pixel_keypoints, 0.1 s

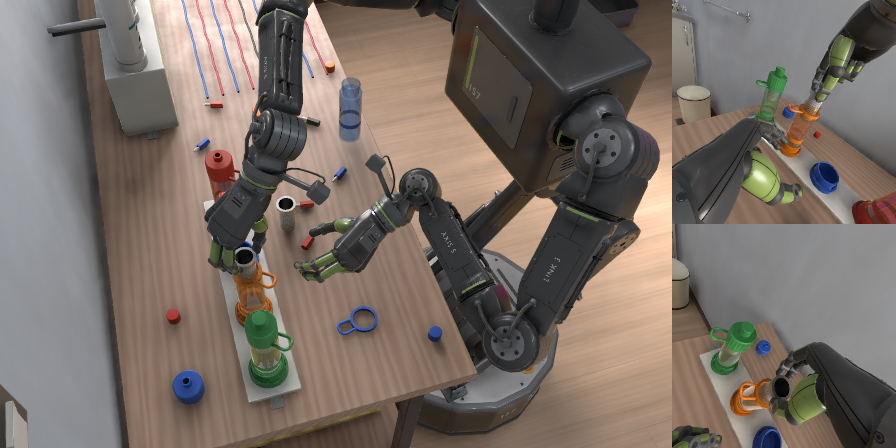R -147 53 1096, -1 58 82, -70 58 -42, 31, tips 15 23 124, 24 68 125, 6 70 125, -10 43 56, -22 42 50. L -46 46 1211, -80 16 58, 25 -78 57, 62, tips 15 -9 125, 24 -85 125, 6 -85 125, -10 -40 66, -21 -39 60. Base. Camera 1120, 0 -58 -81

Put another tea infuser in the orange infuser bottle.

R401492513418546509401565515t500510498i499494499m500495499r500500500l501500500 L529522500479512499468563501t500500500i500499500m500500500r500500500l501500499 B500500500
